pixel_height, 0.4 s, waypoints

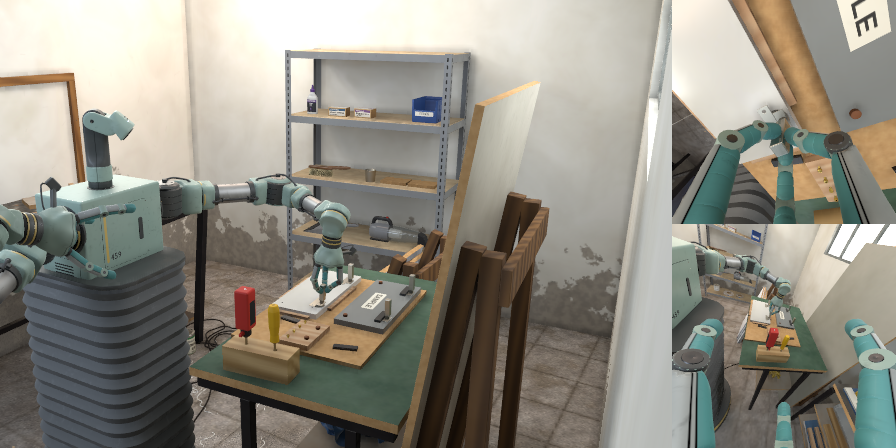R -454 397 1213, 61 29 74, 73 17 -67, 142, tips 0 -82 147, 71 41 147, -71 41 147. L -27 768 1824, -13 99 7, 91 15 -39, 9, tips 0 9 143, 13 -5 145, -14 -6 145. Base. Camera 859, 0 29 96, 100 -1 0

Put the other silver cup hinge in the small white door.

R107233462500500500500 L322290085496500493491t500489494i473508483m527509483 B500500500
